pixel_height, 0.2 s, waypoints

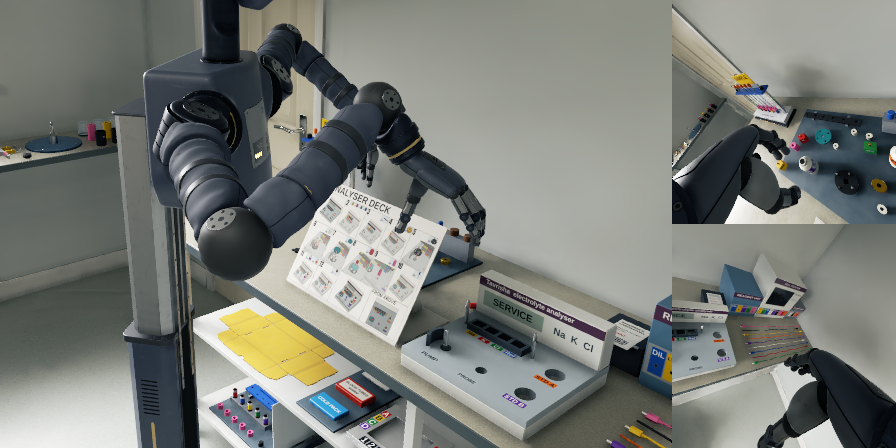R 174 435 1025, 0 100 0, 98 0 -17, 96, tips 15 -12 123, 21 106 124, 4 106 125, -13 107 122, -28 104 102. L 111 648 1885, 0 100 -1, 7 -1 -100, 46, tips 15 -17 124, 24 -77 125, 6 -77 125, -10 -40 66, -22 -39 60. Base. Camera 894, 1 39 92, 100 -3 0

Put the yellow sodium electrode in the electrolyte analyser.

R437229459 L351181218501480501500t500500500i500500500m501500500r500500500l500500500 B500500500
